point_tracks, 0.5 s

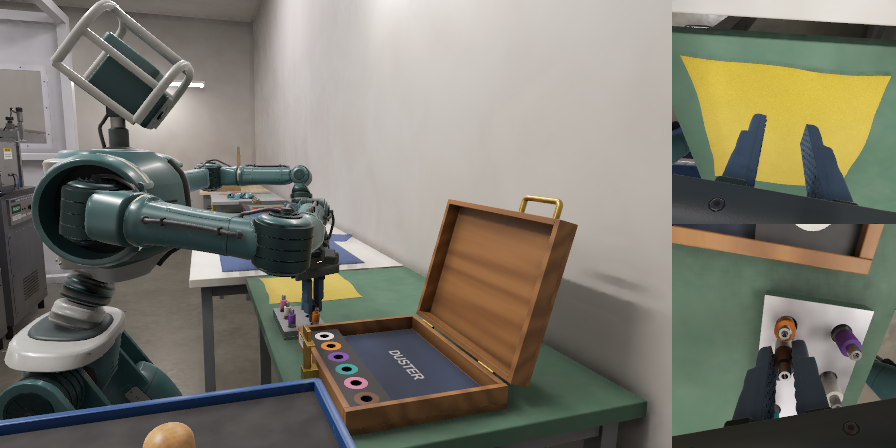R -51 182 994, -1 99 17, -78 10 -61, 15. L -107 56 1416, 1 99 -10, 99 0 11, 30. Base. Camera 387, 1 -99 -15
0: (312.0, 252.5, 0.974)
1: (318.3, 304.1, 1.005)
2: (305.4, 307.4, 0.984)
10: (300.5, 202.9, 1.429)
11: (308.7, 240.8, 1.419)
12: (292.6, 240.9, 1.414)
base: (0.000, 0.000, 0.000)

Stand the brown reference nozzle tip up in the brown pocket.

0: (313.3, 234.8, 0.958)
1: (317.7, 288.2, 0.986)
2: (308.5, 290.4, 0.971)
10: (300.4, 202.9, 1.429)
11: (308.7, 240.8, 1.419)
12: (292.6, 240.9, 1.414)
